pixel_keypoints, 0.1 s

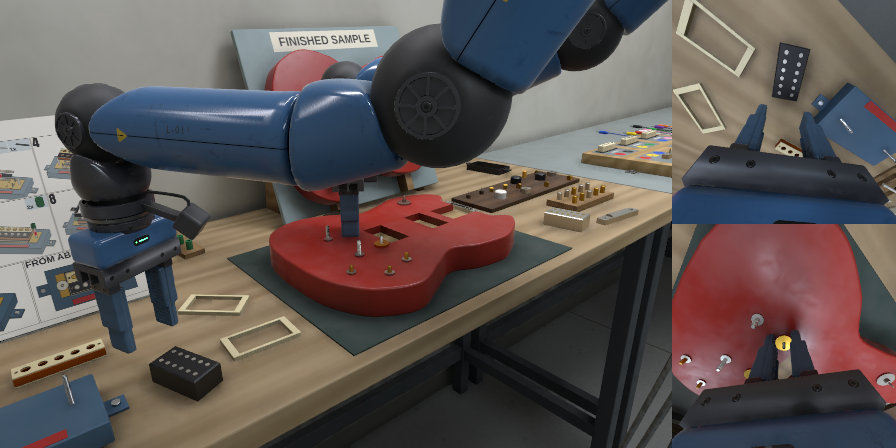R 24 4 793, 5 94 34, 4 -35 94, 21. L -213 114 531, 5 94 35, -50 32 -80, 48. Base. Camera 340, -5 -94 -35

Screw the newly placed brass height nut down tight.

R511396500512507504514496496 L288500500
